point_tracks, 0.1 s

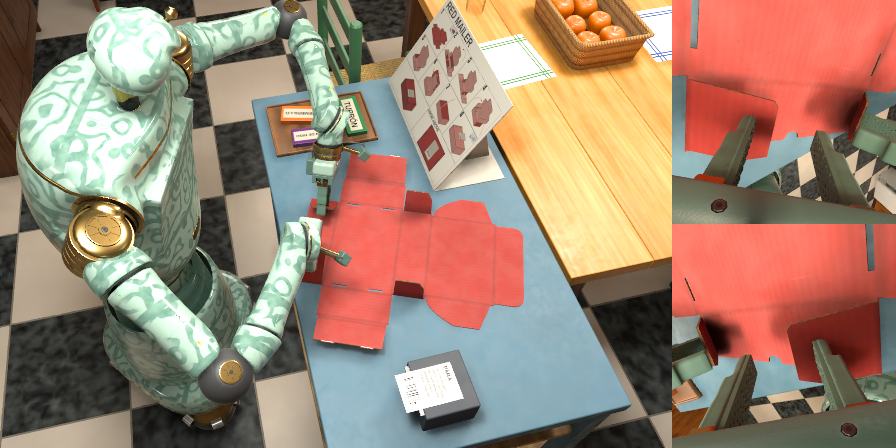R -51 52 1376, 9 8 99, -14 99 -7, 50. L -30 -44 1442, -8 91 40, -15 39 -91, 49. Base. Camera 1213, -1 -58 -82
0: (305.3, 243.1, 1.257)
1: (314.9, 230.4, 1.378)
2: (310.4, 261.0, 1.374)
10: (326.2, 156.2, 1.394)
11: (319.9, 209.8, 1.410)
12: (324.7, 199.3, 1.473)
base: (0.000, 0.000, 0.000)

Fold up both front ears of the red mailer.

0: (306.0, 245.4, 1.278)
1: (315.6, 232.1, 1.399)
2: (311.3, 262.3, 1.395)
10: (325.9, 164.4, 1.406)
11: (319.5, 217.5, 1.421)
12: (324.3, 207.2, 1.485)
